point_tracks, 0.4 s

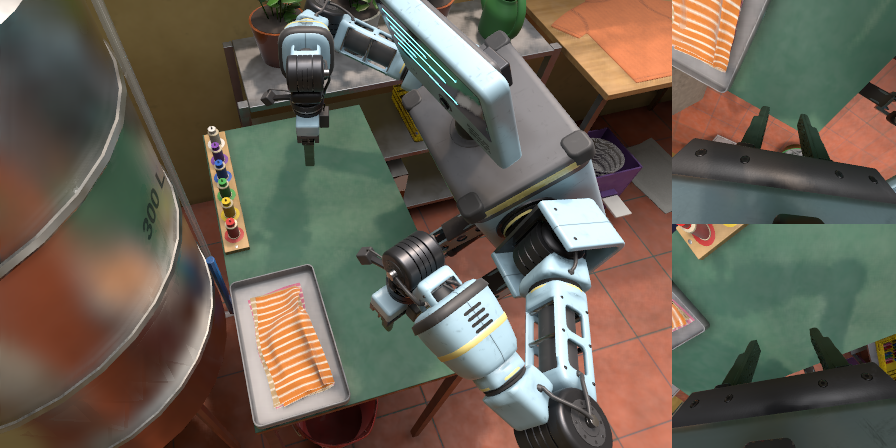R -60 -175 1083, 0 56 83, -2 -83 56, 70. L 115 173 874, 0 57 82, 80 -49 34, 40. Base. Camera 983, 0 -57 -82
0: (306.6, 107.2, 0.984)
1: (308.9, 161.8, 1.058)
2: (309.2, 133.1, 1.108)
10: (404.8, 286.2, 0.775)
11: (408.9, 306.6, 0.884)
12: (384.5, 324.7, 0.864)
base: (0.000, 0.000, 0.000)

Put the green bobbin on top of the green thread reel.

0: (310.0, 107.1, 0.983)
1: (312.4, 161.7, 1.056)
2: (312.6, 133.1, 1.107)
10: (404.6, 286.4, 0.775)
11: (408.8, 306.7, 0.885)
12: (384.4, 324.8, 0.864)
